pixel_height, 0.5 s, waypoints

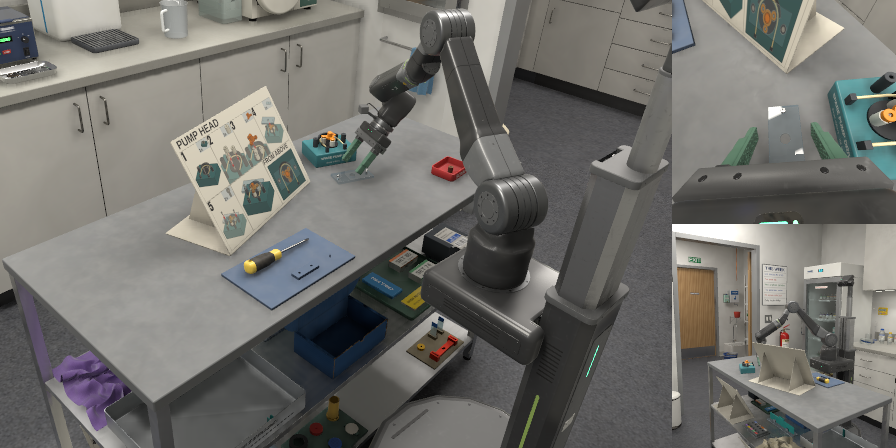R 103 855 1648, -56 78 -28, -45 0 89, 75. Base. Camera 901, 3 54 84, 100 -6 0

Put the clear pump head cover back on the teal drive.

R351171016 B500500500
